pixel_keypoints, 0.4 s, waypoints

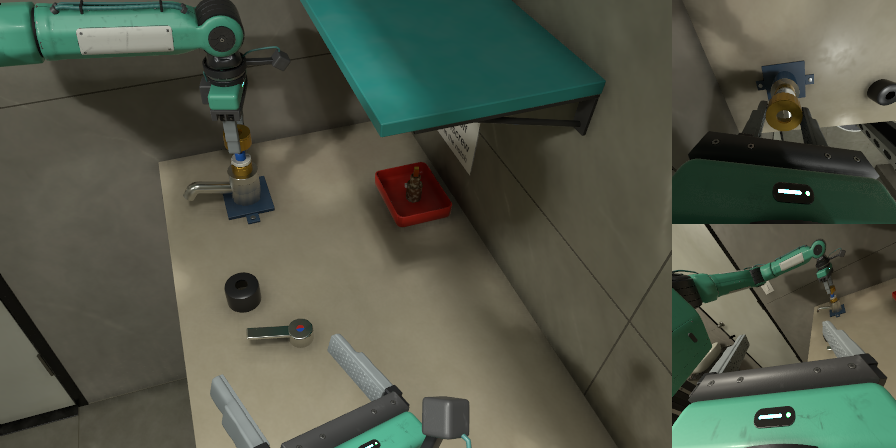R -43 127 495, -58 -52 62, 78 -16 60, 110. L -178 -157 1025, 0 70 72, -1 72 -70, 48. Base. Camera 773, -1 -70 -72

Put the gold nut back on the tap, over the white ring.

R535873500382756500507684500 L392290509400392512404362505 B500500500
